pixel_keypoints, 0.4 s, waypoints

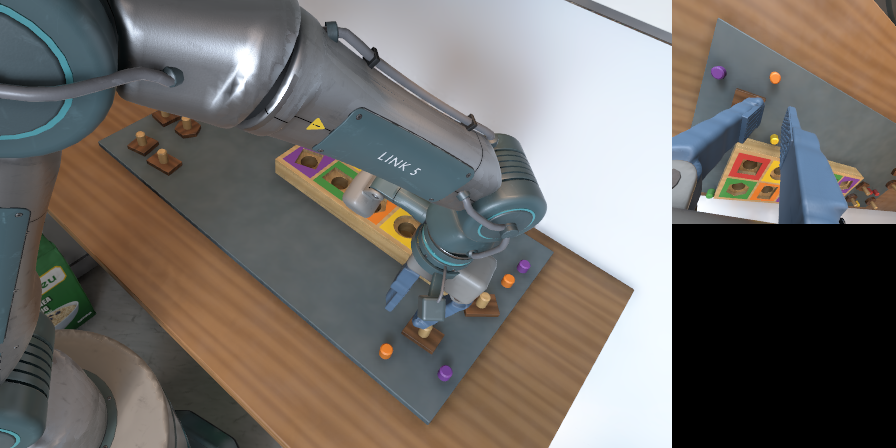R 83 100 650, -24 53 81, -83 -54 11, 26. Base. Camera 659, 9 -62 -78

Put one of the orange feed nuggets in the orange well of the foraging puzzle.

R588613512562677512533646508 B500500500
